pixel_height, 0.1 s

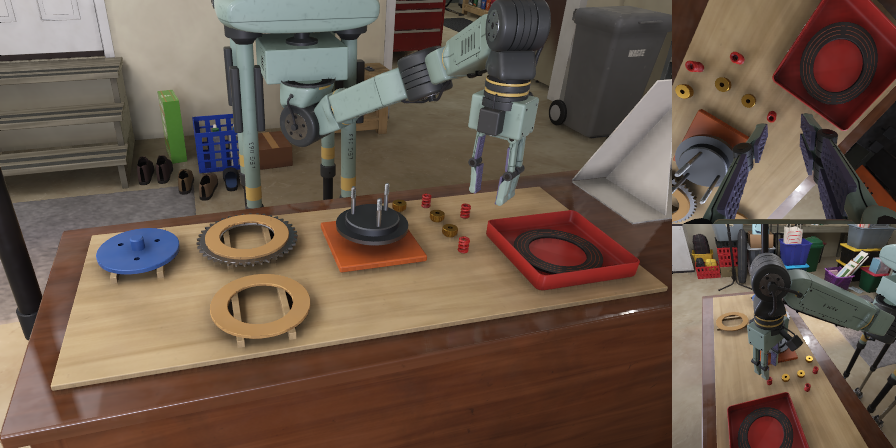R 252 384 793, 0 100 -1, 75 0 -66, 40. Base. Camera 520, 0 50 87, 100 -1 0

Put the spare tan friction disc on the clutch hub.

R455183147501510500500 B500500500
